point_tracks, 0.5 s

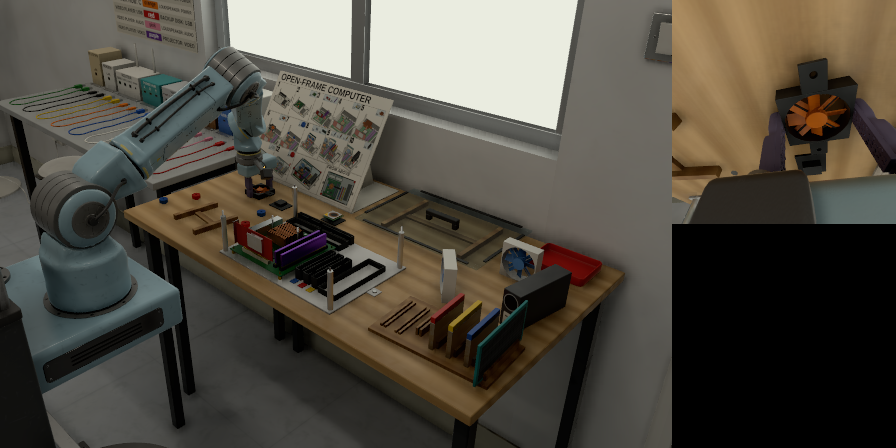R -225 -85 1731, 0 89 46, 69 -34 64, 57. Base. Camera 742, 0 -89 -46
0: (247.8, 148.9, 1.676)
1: (239.3, 195.6, 1.707)
2: (261.6, 186.8, 1.756)
base: (0.000, 0.000, 0.000)

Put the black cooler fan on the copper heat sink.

0: (247.5, 145.0, 1.670)
1: (240.4, 191.4, 1.704)
2: (260.0, 183.8, 1.747)
